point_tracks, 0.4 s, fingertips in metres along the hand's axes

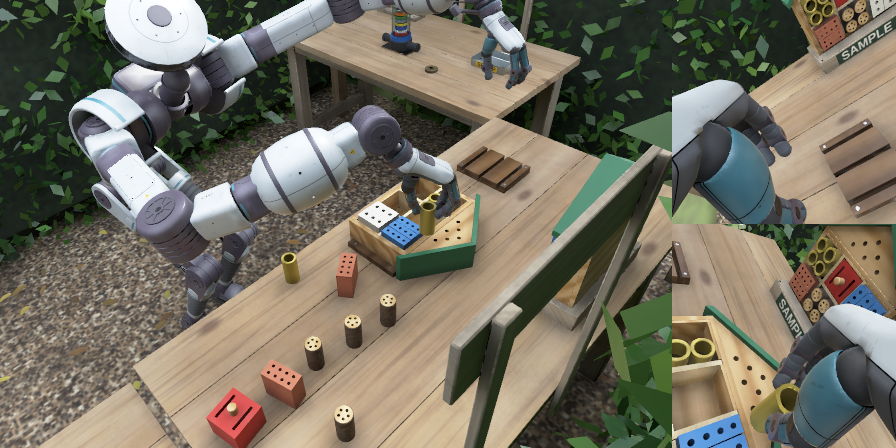R 208 -38 1147, 7 73 68, 100 -2 -8, 26, tips 21 33 153, 31 79 154, 6 79 154. L 459 -409 1421, 8 73 68, -68 -46 57, 51, tips 21 -23 153, 30 -94 155, 6 -93 154. Camera 940, -7 -73 -68
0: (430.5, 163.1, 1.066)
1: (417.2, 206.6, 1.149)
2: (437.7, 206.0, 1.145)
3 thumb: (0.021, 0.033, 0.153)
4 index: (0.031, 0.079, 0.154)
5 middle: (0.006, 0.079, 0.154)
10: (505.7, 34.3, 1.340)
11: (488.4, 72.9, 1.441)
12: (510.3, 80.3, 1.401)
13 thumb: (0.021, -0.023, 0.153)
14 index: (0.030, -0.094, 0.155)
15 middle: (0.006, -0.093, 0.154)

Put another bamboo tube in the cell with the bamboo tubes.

0: (442.2, 137.1, 1.133)
1: (432.0, 179.8, 1.215)
2: (445.3, 179.4, 1.213)
3 thumb: (0.023, 0.055, 0.147)
4 index: (0.030, 0.065, 0.150)
5 middle: (0.006, 0.072, 0.151)
10: (505.5, 34.3, 1.340)
11: (488.3, 72.9, 1.442)
12: (510.2, 80.3, 1.401)
13 thumb: (0.021, -0.022, 0.153)
15 middle: (0.006, -0.094, 0.154)
